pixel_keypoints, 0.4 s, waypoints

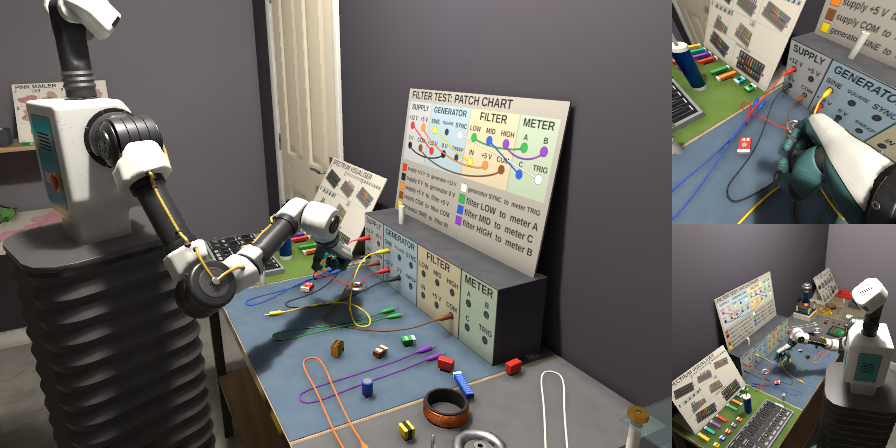R -35 121 1341, -33 79 51, 70 -15 70, 3, tips 17 34 106, 18 60 108, 7 43 74, -10 40 66, -21 39 59. Base. Camera 637, -3 -95 -32

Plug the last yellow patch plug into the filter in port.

R482532494466593479470586488t500500500i500499500m500500500r500501500l500500500 B500500500
